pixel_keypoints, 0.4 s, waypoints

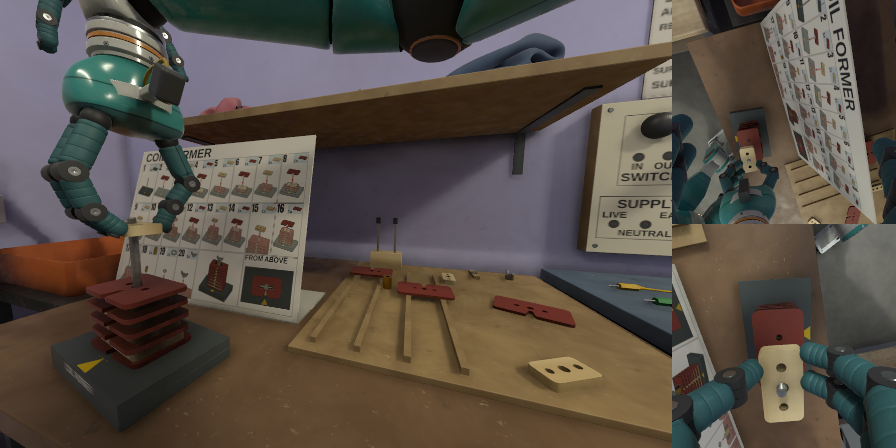R -205 -5 230, -1 100 5, -45 4 -89, 26, tips 0 -24 144, 12 19 146, -12 19 146. L -319 -252 338, 4 97 24, 59 -22 77, 126, tips 0 75 145, 12 -74 147, -12 -74 147. Base. Head -3 6. Camera 183, 0 -100 -10

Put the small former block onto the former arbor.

R297327503318504476281507534t500521492i500483494m500484494 L266120500 B500500500 E500501
